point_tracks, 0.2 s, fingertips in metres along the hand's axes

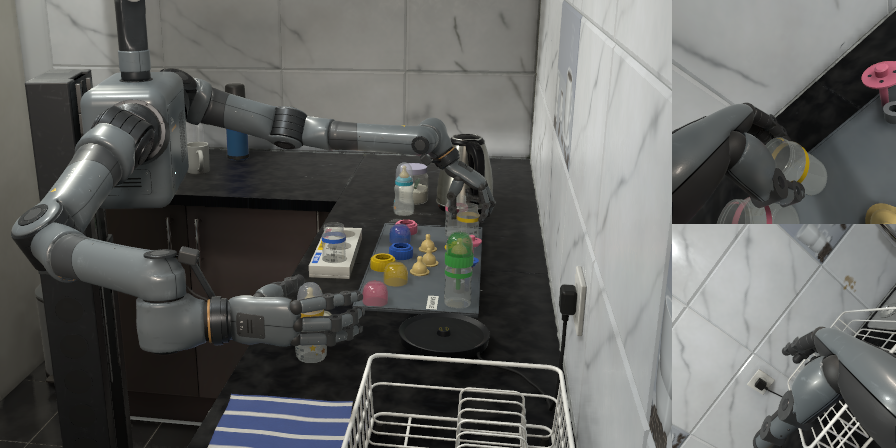R -16 97 1167, 73 -23 64, 68 23 -70, 96, tips 17 -13 122, 29 106 123, 6 107 125, -18 107 121. L 328 -23 2069, 1 95 32, -96 -8 26, 50, tips 17 -12 124, 26 -78 125, 6 -77 125, -13 -40 66. Base. Camera 727, -1 -95 -32
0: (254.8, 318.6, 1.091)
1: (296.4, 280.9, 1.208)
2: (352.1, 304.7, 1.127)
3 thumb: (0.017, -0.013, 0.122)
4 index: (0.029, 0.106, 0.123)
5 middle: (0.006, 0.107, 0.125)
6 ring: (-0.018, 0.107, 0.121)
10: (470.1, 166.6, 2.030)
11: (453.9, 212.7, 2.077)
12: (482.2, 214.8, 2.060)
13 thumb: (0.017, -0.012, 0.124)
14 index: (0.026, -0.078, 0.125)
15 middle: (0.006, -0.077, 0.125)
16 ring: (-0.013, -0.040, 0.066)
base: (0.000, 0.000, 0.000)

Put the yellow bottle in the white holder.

0: (254.7, 318.5, 1.091)
1: (296.3, 280.8, 1.208)
2: (352.0, 304.6, 1.127)
4 index: (0.029, 0.106, 0.124)
10: (470.0, 166.5, 2.030)
11: (457.1, 212.8, 2.076)
12: (478.8, 214.5, 2.062)
13 thumb: (0.017, -0.031, 0.122)
14 index: (0.025, -0.070, 0.124)
15 middle: (0.006, -0.070, 0.123)
16 ring: (-0.013, -0.040, 0.064)
